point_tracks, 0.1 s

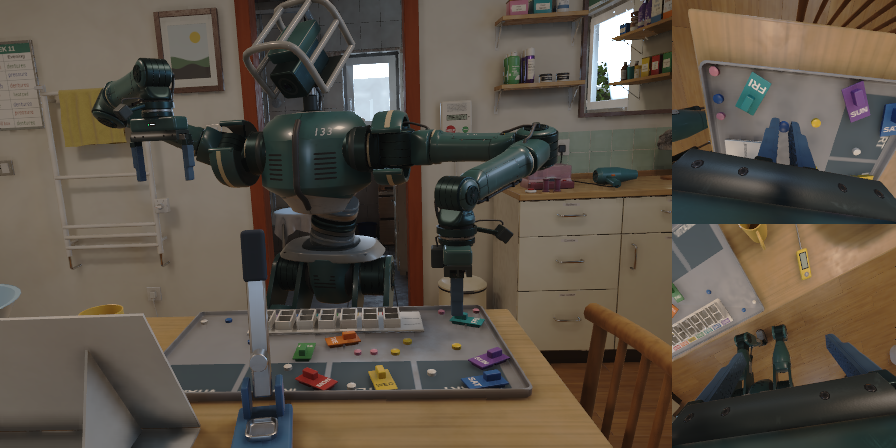R -366 -104 1041, 5 98 19, -95 -1 30, 110. L 221 151 891, 5 98 19, -20 20 -96, 14. Base. Camera 1191, -5 -98 -19
0: (157.3, 116.9, 1.018)
1: (190.4, 173.6, 1.022)
2: (138.7, 174.9, 1.060)
10: (455.6, 241.9, 0.868)
11: (456.2, 309.1, 0.875)
12: (455.4, 302.4, 0.907)
base: (0.000, 0.000, 0.000)

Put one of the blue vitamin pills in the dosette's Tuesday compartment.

0: (157.3, 116.7, 1.018)
1: (190.5, 173.4, 1.022)
2: (138.8, 174.7, 1.060)
10: (426.1, 235.6, 0.890)
11: (426.8, 301.0, 0.897)
12: (427.0, 295.1, 0.928)
